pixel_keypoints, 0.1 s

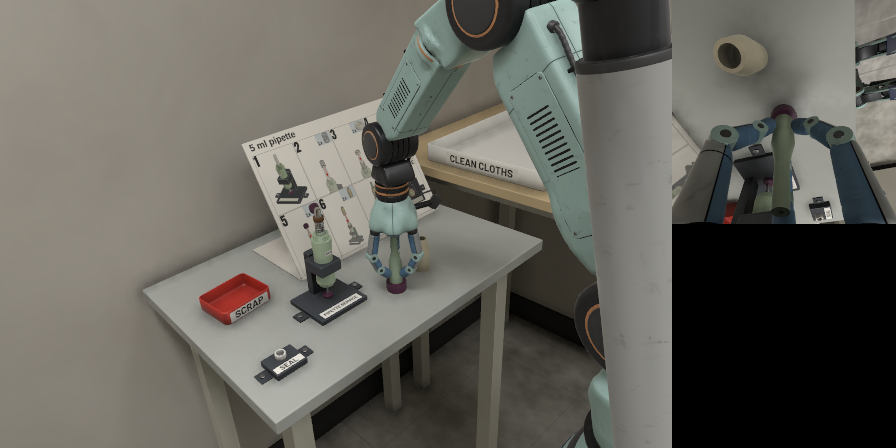R 113 82 1005, 9 88 46, -10 47 -88, 20, tips 0 -19 147, 15 9 146, -15 9 147. Base. Camera 1351, -10 -88 -46

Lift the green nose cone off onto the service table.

R555484503558562496558573509t500506497i493497497m506495497 B500500500
